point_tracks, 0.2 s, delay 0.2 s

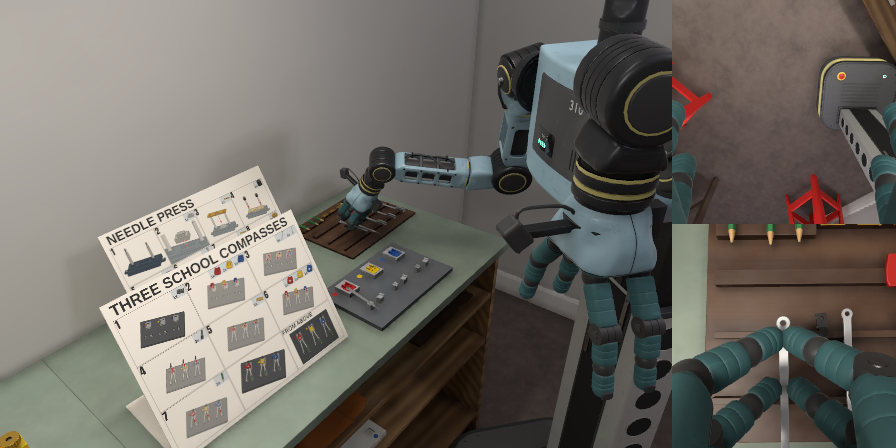R 37 -12 1494, -34 60 73, 64 -42 64, 0, tips 18 -7 130, 19 6 130, -19 9 132, -19 -9 131. L 224 94 504, 5 86 51, -17 -49 85, 112, tips 19 66 131, 19 -66 131, -19 -66 131, -19 66 131. Base. Camera 814, -5 -86 -51
0: (365.6, 190.4, 1.407)
1: (346.4, 220.2, 1.487)
2: (351.0, 217.2, 1.500)
3: (0.018, -0.007, 0.130)
4: (0.019, 0.006, 0.130)
5: (-0.019, 0.009, 0.132)
6: (-0.019, -0.009, 0.131)
10: (605.8, 211.2, 0.443)
11: (544.2, 283.1, 0.560)
12: (623.8, 378.0, 0.448)
13: (0.019, 0.066, 0.131)
14: (0.019, -0.066, 0.131)
15: (-0.019, -0.066, 0.131)
16: (-0.019, 0.066, 0.131)
base: (0.000, 0.000, 0.000)

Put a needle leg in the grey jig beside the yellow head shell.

0: (376.5, 201.7, 1.331)
1: (356.6, 231.6, 1.415)
2: (361.8, 228.5, 1.427)
3: (0.019, -0.005, 0.130)
4: (0.019, 0.003, 0.129)
5: (-0.019, 0.004, 0.129)
6: (-0.019, -0.004, 0.129)
10: (606.3, 211.1, 0.443)
11: (544.4, 283.0, 0.560)
12: (624.1, 377.9, 0.448)
